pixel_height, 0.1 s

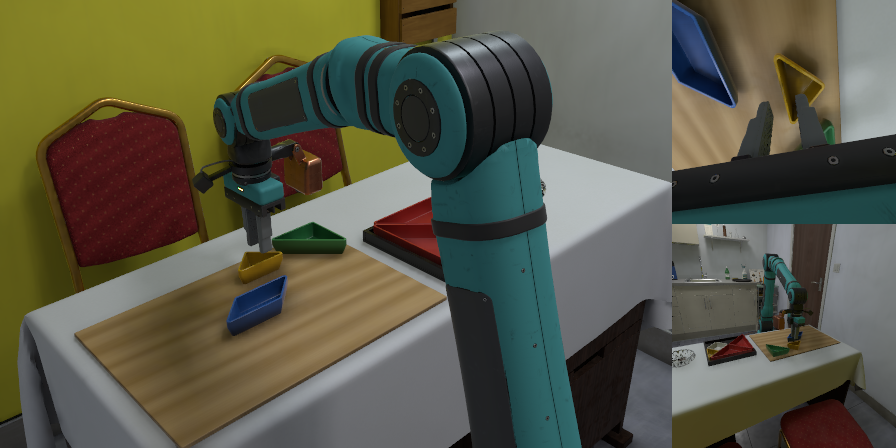R -157 590 1088, 0 100 0, -65 0 76, 26. Camera 672, -2 46 89, 100 4 0

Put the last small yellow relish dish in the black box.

R259242078
